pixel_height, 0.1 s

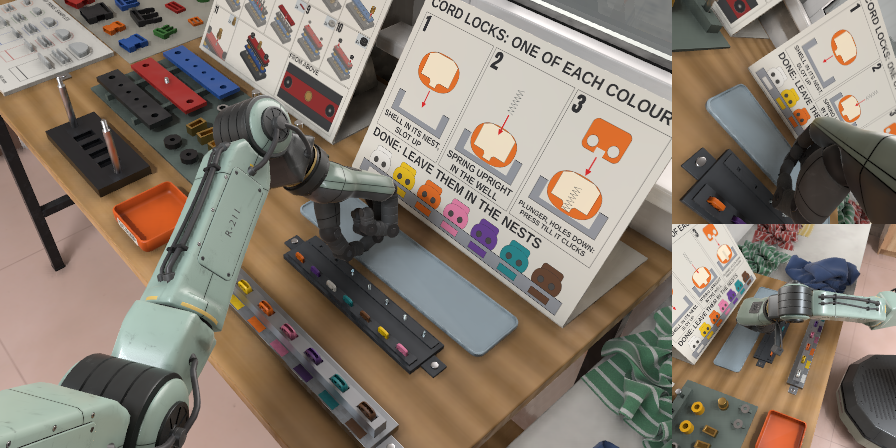R 34 686 649, 21 93 -30, 78 3 63, 0, tips 23 48 129, 25 63 131, 8 54 76, -14 51 68. Base. Camera 713, -1 70 72, 100 1 0

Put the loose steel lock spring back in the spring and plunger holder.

R353251031476498482501t501506497i501495497m500500500r500500500 B500500500
